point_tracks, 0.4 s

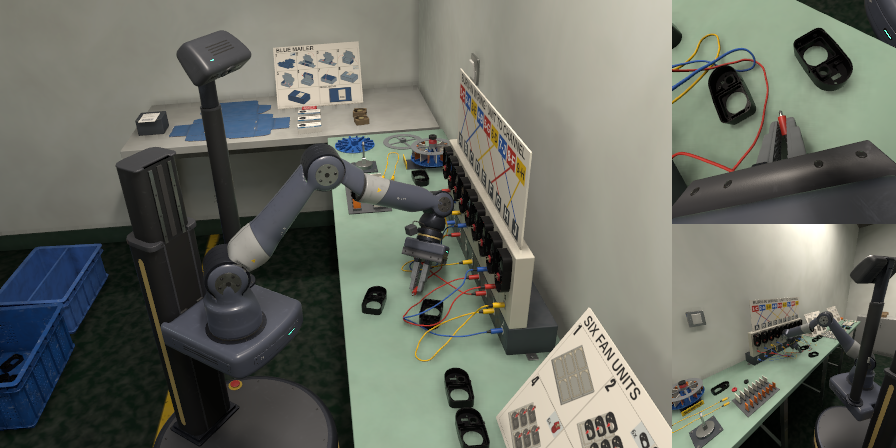R 212 164 1583, -25 97 -5, -87 -20 46, 11. Base. Camera 956, -6 -87 -49
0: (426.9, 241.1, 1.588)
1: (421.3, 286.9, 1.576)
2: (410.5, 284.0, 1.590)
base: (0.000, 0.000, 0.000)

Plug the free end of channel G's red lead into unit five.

0: (419.2, 220.3, 1.561)
1: (418.9, 267.0, 1.553)
2: (411.0, 266.2, 1.558)
